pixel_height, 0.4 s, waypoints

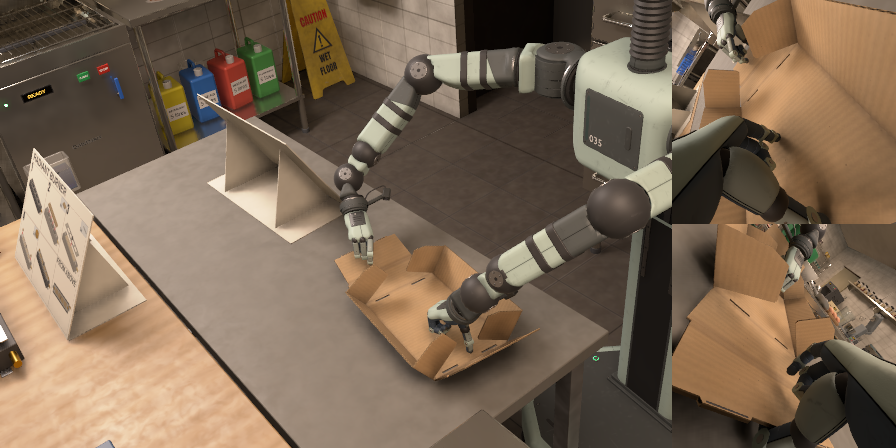R -73 1076 1358, 3 96 -28, 10 -29 -95, 29, tips 13 10 91, 13 68 91, 6 36 62, -8 34 55. L 79 1080 1096, 1 100 -1, 65 -2 -76, 61, tips 13 10 102, 12 -91 103, 5 -37 63, -9 -34 56. Base. Camera 1090, -8 58 81, 99 14 0

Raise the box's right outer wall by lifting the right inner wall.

R372250065476500497499t500500500i500499500m500500500r500500500 L451338002500500499486t499495501i502500499m500500500r500500499 B500500501
